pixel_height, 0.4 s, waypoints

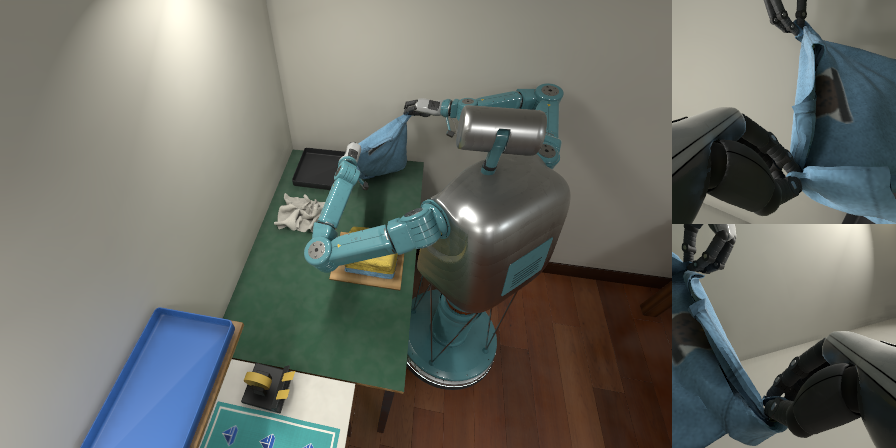R 240 878 1243, -53 60 60, -80 -59 -11, 0, tips 18 43 123, 23 57 126, 5 53 124. L -2 955 1083, -24 73 63, -39 53 -76, 0, tips 16 -43 122, 22 -58 125, 5 -55 124. Base. Camera 1195, -4 78 62, 100 5 0

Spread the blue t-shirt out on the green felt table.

R409106338499500501500t502529484i497477489m500492496 L347151262t501489495i499511496m500501499 B500500500
